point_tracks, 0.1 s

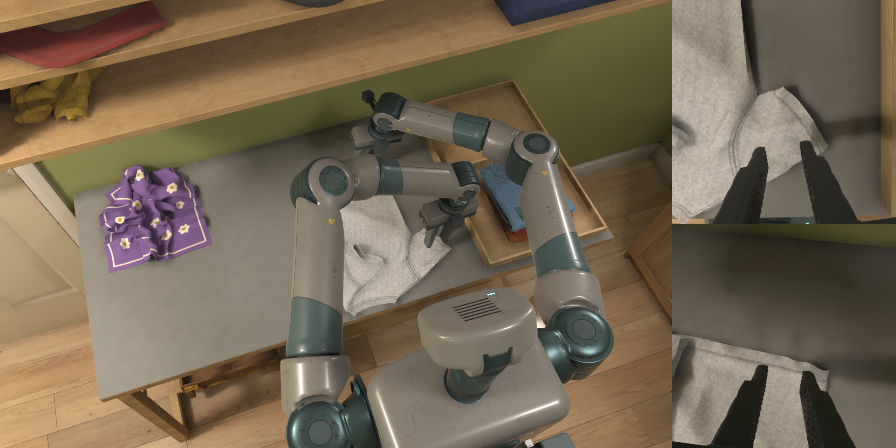R 76 -182 1628, -20 32 93, 94 -22 28, 34. L 254 39 1495, -7 51 86, 93 -29 24, 34. Base. Camera 2191, -1 -49 -87
0: (374.0, 137.1, 1.517)
1: (353.7, 158.8, 1.620)
2: (371.6, 155.2, 1.635)
10: (445.8, 213.6, 1.392)
11: (444.5, 235.2, 1.501)
12: (425.6, 241.5, 1.488)
base: (0.000, 0.000, 0.000)

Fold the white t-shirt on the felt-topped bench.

0: (380.9, 135.1, 1.517)
1: (363.7, 157.3, 1.625)
2: (381.8, 152.7, 1.636)
10: (459.1, 211.2, 1.396)
11: (457.9, 232.6, 1.506)
12: (438.2, 238.5, 1.494)
